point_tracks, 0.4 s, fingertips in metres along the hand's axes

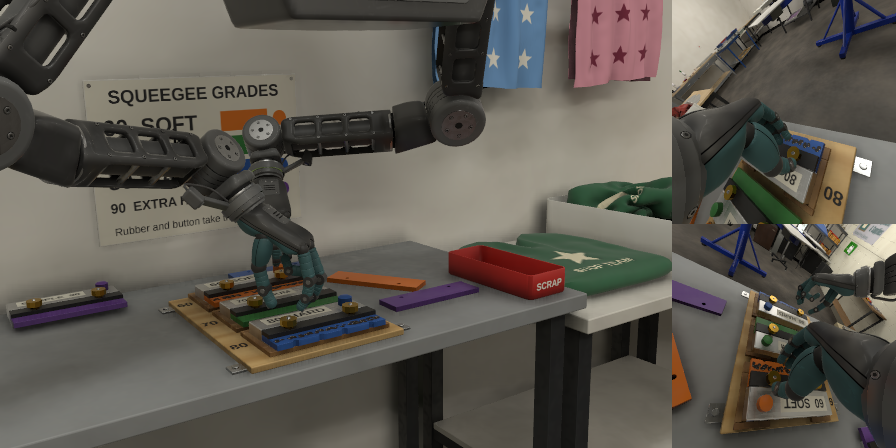R -98 56 1253, 3 98 21, 14 20 -97, 30, tips 15 24 124, 24 70 125, 6 70 125, -10 40 67. L -70 107 1008, 3 98 21, -98 -1 20, 30, tips 15 -24 124, 24 -70 125, 7 -69 125, -10 -40 66. Base. Camera 1236, -3 -98 -21
0: (276.1, 187.3, 1.229)
1: (278.5, 251.0, 1.278)
2: (280.3, 258.0, 1.229)
3 thumb: (0.015, 0.024, 0.124)
4 index: (0.024, 0.070, 0.125)
5 middle: (0.006, 0.070, 0.125)
6 ring: (-0.010, 0.040, 0.067)
10: (281.8, 215.9, 0.983)
11: (269.0, 298.1, 1.013)
12: (303.3, 299.1, 1.003)
13 thumb: (0.015, -0.024, 0.124)
14 index: (0.024, -0.070, 0.125)
15 middle: (0.007, -0.069, 0.125)
16 ring: (-0.010, -0.040, 0.066)
base: (0.000, 0.000, 0.000)

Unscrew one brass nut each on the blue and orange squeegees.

0: (277.0, 199.9, 1.233)
1: (279.3, 262.9, 1.283)
2: (281.1, 270.4, 1.233)
3 thumb: (0.015, 0.023, 0.124)
4 index: (0.024, 0.069, 0.125)
5 middle: (0.006, 0.069, 0.125)
6 ring: (-0.010, 0.040, 0.066)
10: (282.5, 231.7, 0.988)
11: (273.5, 313.2, 1.017)
12: (300.2, 314.0, 1.009)
13 thumb: (0.015, -0.029, 0.124)
14 index: (0.024, -0.063, 0.125)
15 middle: (0.007, -0.062, 0.125)
